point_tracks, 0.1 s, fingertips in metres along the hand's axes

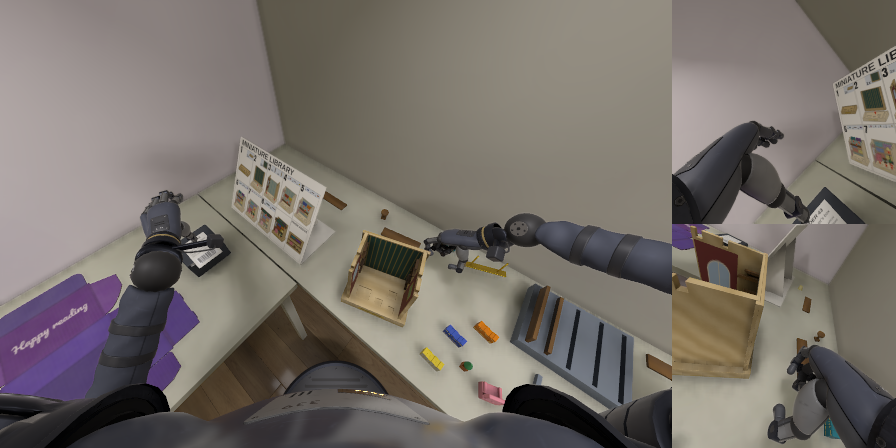R 299 110 649, -14 76 64, -69 -54 49, 30, tips 16 16 107, 16 78 108, 6 43 74, -10 41 66, -22 39 60. L -397 -16 589, -27 1 96, 32 94 8, 96, tips 15 12 123, 21 -106 124, 4 -106 125, -13 -107 122, -28 -104 102. Base. Head 0 52. Camera 670, 0 -62 -79
0: (458.3, 230.6, 0.573)
1: (446.0, 266.5, 0.637)
2: (430.4, 255.9, 0.661)
3 thumb: (0.016, 0.016, 0.107)
4 index: (0.016, 0.078, 0.108)
5 middle: (0.006, 0.043, 0.074)
6 ring: (-0.010, 0.041, 0.066)
7 little: (-0.022, 0.039, 0.060)
10: (162.9, 214.9, 0.474)
11: (192.4, 237.7, 0.594)
12: (175.9, 196.0, 0.585)
13 thumb: (0.015, 0.012, 0.123)
14 index: (0.021, -0.106, 0.124)
15 middle: (0.004, -0.106, 0.125)
16 ring: (-0.013, -0.107, 0.122)
17 little: (-0.028, -0.104, 0.102)
base: (0.000, 0.000, 0.000)
head: (0.001, 0.908)

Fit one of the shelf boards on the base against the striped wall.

0: (455.5, 226.5, 0.581)
1: (440.3, 262.4, 0.644)
2: (426.7, 250.4, 0.671)
4 index: (0.016, 0.077, 0.107)
5 middle: (0.006, 0.043, 0.075)
6 ring: (-0.010, 0.040, 0.065)
7 little: (-0.021, 0.038, 0.060)
10: (162.8, 214.9, 0.474)
11: (192.3, 237.7, 0.594)
12: (175.8, 196.0, 0.585)
